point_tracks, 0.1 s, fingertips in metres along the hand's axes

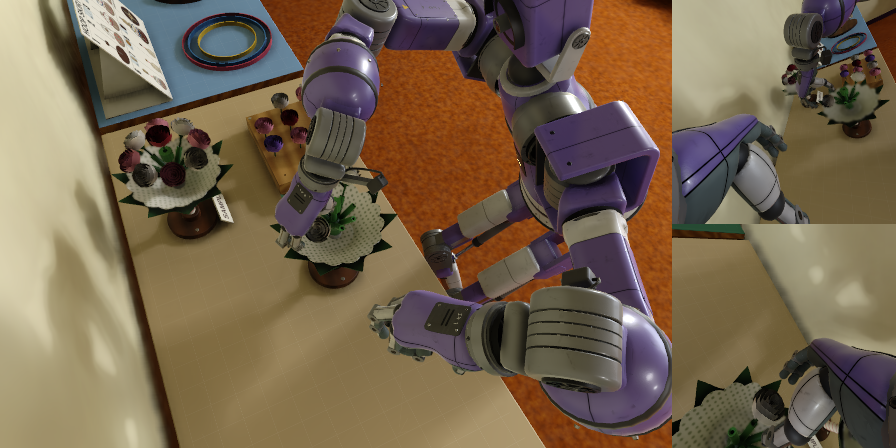R -40 1 854, 12 18 98, -70 72 -5, 66, tips 15 6 124, 23 87 126, 6 88 126, -10 40 66. L 103 144 582, -1 56 83, 86 43 -29, 80, tips 15 1 125, 24 -94 125, 6 -94 125, -10 -40 66. Base. Camera 984, 0 -56 -83
0: (299.0, 209.4, 0.737)
1: (329.1, 206.0, 0.856)
2: (294.7, 241.3, 0.852)
3 thumb: (0.015, 0.006, 0.124)
4 index: (0.023, 0.087, 0.126)
5 middle: (0.006, 0.088, 0.126)
6 ring: (-0.010, 0.040, 0.066)
10: (440.1, 300.5, 0.482)
11: (460.6, 365.5, 0.567)
12: (384.4, 323.2, 0.596)
13 thumb: (0.015, 0.001, 0.125)
14 index: (0.024, -0.094, 0.125)
15 middle: (0.006, -0.094, 0.125)
16 ring: (-0.010, -0.040, 0.066)
base: (0.000, 0.000, 0.000)

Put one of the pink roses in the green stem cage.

0: (294.4, 182.4, 0.721)
1: (328.1, 188.0, 0.839)
2: (287.8, 218.3, 0.835)
10: (440.6, 300.0, 0.482)
11: (461.0, 365.2, 0.567)
12: (384.7, 322.7, 0.596)
13 thumb: (0.015, 0.000, 0.125)
14 index: (0.023, -0.094, 0.126)
